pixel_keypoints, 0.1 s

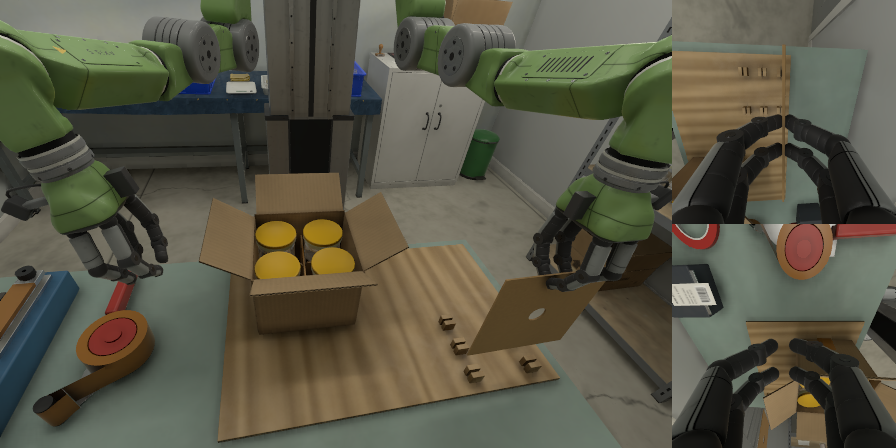R -264 56 443, 22 78 59, -18 -56 81, 12, tips 19 -14 146, 18 14 147, -18 13 146, -18 -14 146. L 317 74 451, -6 82 57, 19 57 -80, 0, tips 19 6 146, 18 -8 147, -18 -7 146, -18 6 146. Base. Camera 1365, 7 -78 -62

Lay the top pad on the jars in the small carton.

R251449500304572496312546504t500500500i500500500m500501500r500500500 L745406492715540467704528470t500484492i500524487m500521489r500480489 B500500500
